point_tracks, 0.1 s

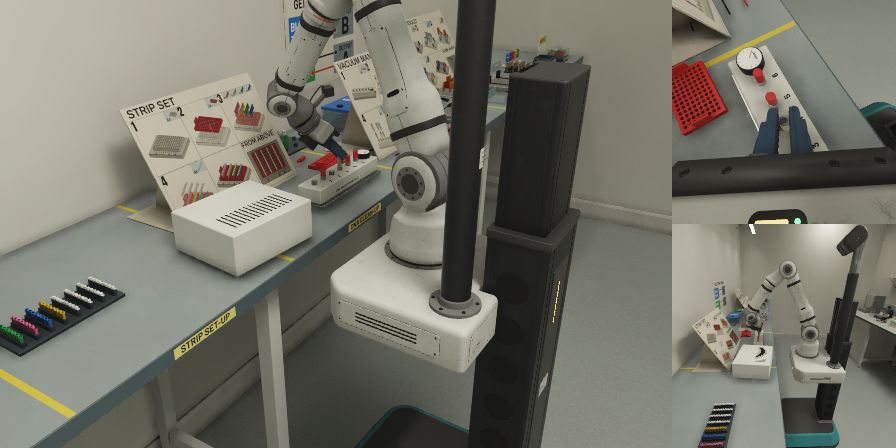R 9 -178 1556, 58 49 65, 55 36 -76, 11. Base. Camera 1463, -2 -90 -43
0: (309.4, 123.6, 1.478)
1: (335.2, 150.4, 1.567)
2: (342.0, 153.7, 1.544)
base: (0.000, 0.000, 0.000)

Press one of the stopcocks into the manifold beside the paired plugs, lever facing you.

0: (309.4, 123.4, 1.478)
1: (336.3, 151.0, 1.563)
2: (340.7, 153.1, 1.548)
